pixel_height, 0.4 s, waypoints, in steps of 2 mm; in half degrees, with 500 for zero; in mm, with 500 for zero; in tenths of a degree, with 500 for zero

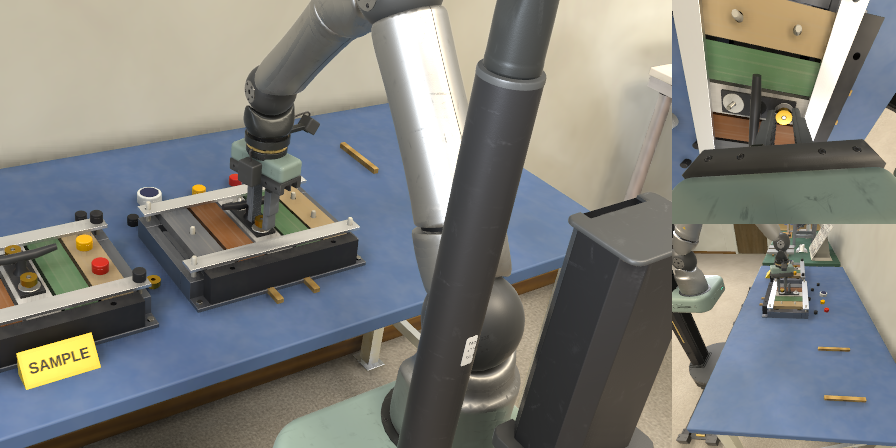R -37 733 1196, 0 100 0, 76 -1 -65, 22. Base. Camera 1592, 6 52 85, 99 -11 0

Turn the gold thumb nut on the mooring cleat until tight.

R261217429501598500488 B500500500
